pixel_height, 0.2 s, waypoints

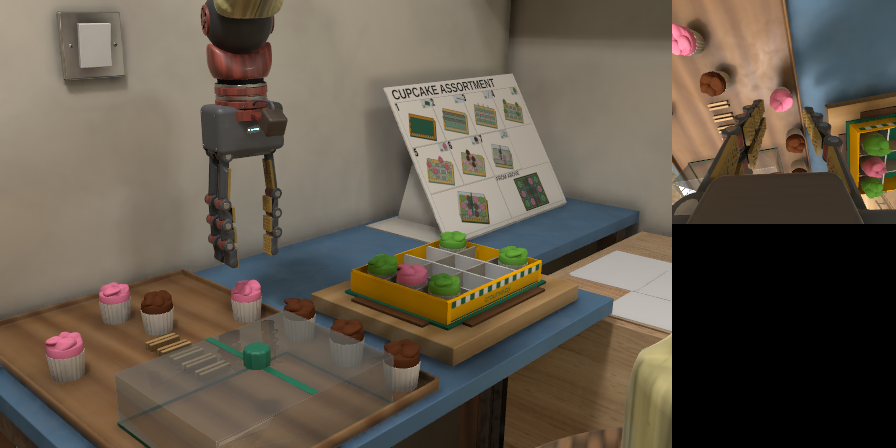R -114 284 897, 1 100 0, 81 -1 59, 52. Camera 393, 0 28 96, 100 0 0

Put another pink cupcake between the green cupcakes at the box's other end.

R244246104500500501500
